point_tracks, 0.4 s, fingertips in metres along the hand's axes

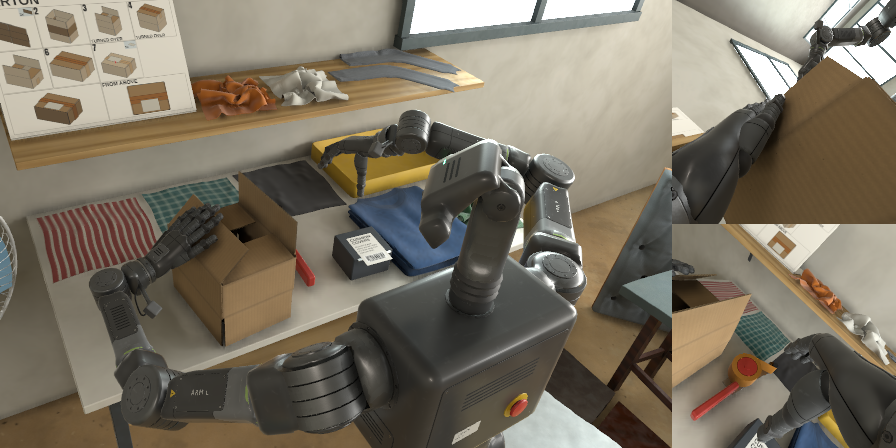R 13 -108 1326, -32 72 61, -75 -59 30, 96, tips 14 -12 123, 21 106 124, 4 106 126, -12 107 122, -28 104 102. L -289 64 1266, 54 7 84, -43 88 20, 29, tips 56 -104 74, 27 -143 98, 5 -153 102, -18 -145 98, -40 -123 85. Base. Camera 1805, 10 -80 -60
0: (358.0, 135.1, 1.252)
1: (359.3, 191.0, 1.309)
2: (322.1, 163.1, 1.344)
3 thumb: (0.014, -0.012, 0.123)
4 index: (0.021, 0.106, 0.124)
5 middle: (0.004, 0.106, 0.126)
6 ring: (-0.012, 0.107, 0.122)
7 little: (-0.028, 0.104, 0.102)
10: (163.2, 249.7, 1.165)
11: (201.7, 261.0, 1.271)
12: (210.2, 242.0, 1.260)
13 thumb: (0.056, -0.104, 0.074)
14 index: (0.027, -0.143, 0.098)
15 middle: (0.005, -0.153, 0.102)
16 ring: (-0.018, -0.145, 0.098)
17 little: (-0.040, -0.123, 0.085)
base: (0.000, 0.000, 0.000)

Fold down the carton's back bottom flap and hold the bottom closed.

0: (354.8, 141.9, 1.265)
1: (349.7, 195.5, 1.328)
2: (311.6, 165.4, 1.341)
3 thumb: (0.015, -0.012, 0.123)
6 ring: (-0.012, 0.107, 0.121)
7 little: (-0.029, 0.105, 0.102)
10: (163.5, 250.0, 1.167)
11: (201.9, 261.1, 1.272)
12: (210.0, 243.1, 1.262)
13 thumb: (0.057, -0.103, 0.074)
14 index: (0.026, -0.140, 0.101)
15 middle: (0.005, -0.154, 0.101)
